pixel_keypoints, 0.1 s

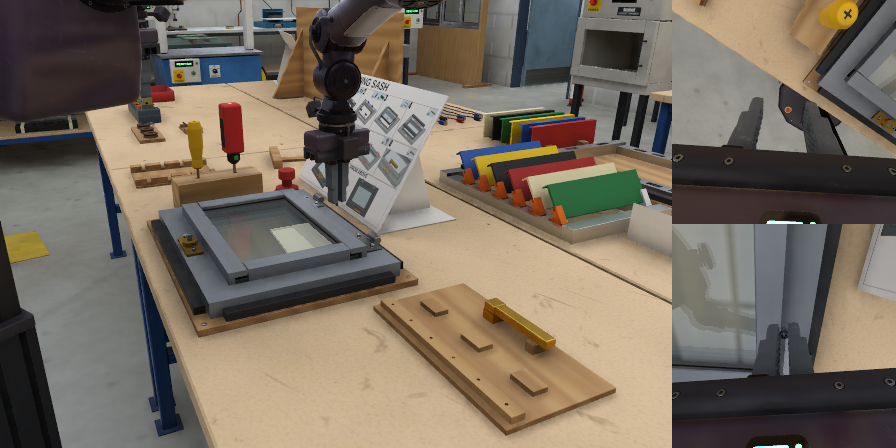R 2 -52 1050, 0 93 37, 83 -21 52, 8. L -402 -272 1171, 0 93 38, 81 22 -54, 40. Base. Camera 452, 0 -93 -37

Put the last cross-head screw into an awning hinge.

R489351556485444556493442552 L295207501312302501293297501 B500500500
